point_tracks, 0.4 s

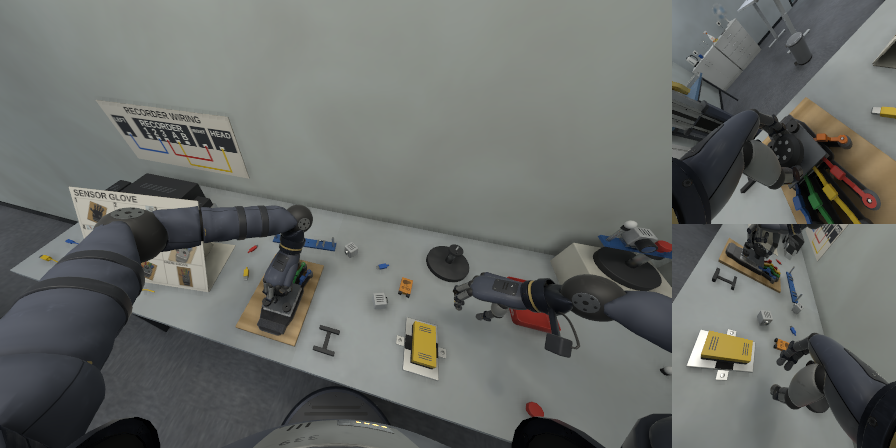R 329 209 547, 0 67 74, -77 -47 44, 30, tips 15 24 125, 24 70 125, 7 70 125, -10 40 66, -21 39 60. L -158 181 650, 0 67 74, 48 -65 59, 49, tips 20 -15 125, 24 -79 126, 5 -78 125, -10 -43 56, -22 -42 51. Base. Head 0 48. Camera 690, 0 -67 -74
0: (495.6, 285.9, 0.458)
1: (480.5, 315.5, 0.536)
2: (459.4, 302.3, 0.558)
3: (0.015, 0.024, 0.125)
4: (0.024, 0.070, 0.125)
5: (0.007, 0.070, 0.125)
6: (-0.010, 0.040, 0.066)
7: (-0.021, 0.039, 0.060)
10: (271.9, 263.1, 0.561)
11: (287.8, 276.2, 0.670)
12: (273.0, 295.4, 0.630)
13: (0.020, -0.015, 0.125)
14: (0.024, -0.079, 0.126)
15: (0.005, -0.078, 0.125)
16: (-0.010, -0.043, 0.056)
17: (-0.022, -0.042, 0.051)
base: (0.000, 0.000, 0.000)
head: (0.000, 0.836)

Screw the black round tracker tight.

0: (495.4, 285.8, 0.458)
1: (480.4, 315.4, 0.536)
2: (459.2, 302.1, 0.558)
4: (0.024, 0.069, 0.125)
6: (-0.010, 0.040, 0.065)
7: (-0.022, 0.040, 0.059)
10: (272.0, 263.1, 0.561)
11: (289.6, 274.0, 0.675)
12: (271.0, 297.7, 0.625)
13: (0.018, -0.005, 0.125)
14: (0.024, -0.087, 0.126)
15: (0.006, -0.088, 0.126)
16: (-0.010, -0.042, 0.058)
17: (-0.022, -0.041, 0.055)
